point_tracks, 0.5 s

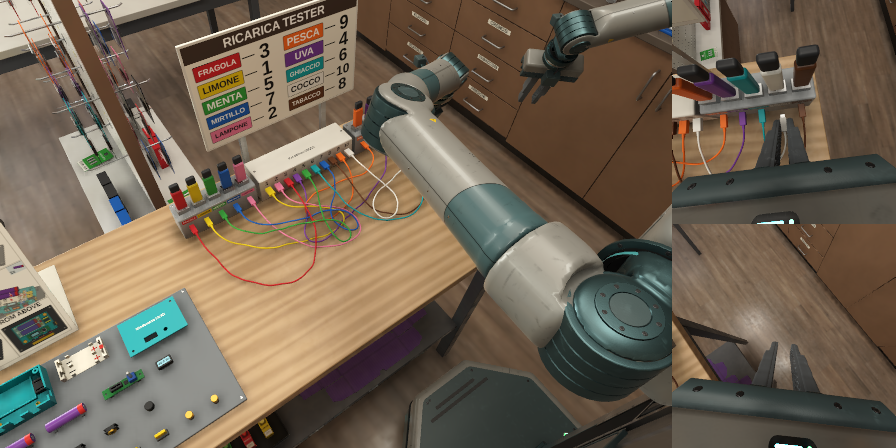R 515 -340 1185, 4 25 97, 99 15 -8, 23. L 188 -258 1223, -24 30 93, 82 -46 36, 11. Base. Camera 876, 1 -60 -80
0: (546.7, 69.8, 1.069)
1: (519.4, 94.8, 1.186)
2: (535.9, 96.9, 1.183)
10: (421.4, 106.1, 1.112)
11: (407.4, 127.4, 1.228)
12: (398.8, 131.7, 1.217)
base: (0.000, 0.000, 0.000)

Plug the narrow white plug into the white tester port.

0: (548.2, 69.7, 1.070)
1: (521.3, 94.6, 1.188)
2: (537.8, 96.7, 1.184)
10: (419.8, 106.6, 1.115)
11: (404.5, 128.4, 1.230)
12: (399.0, 131.1, 1.223)
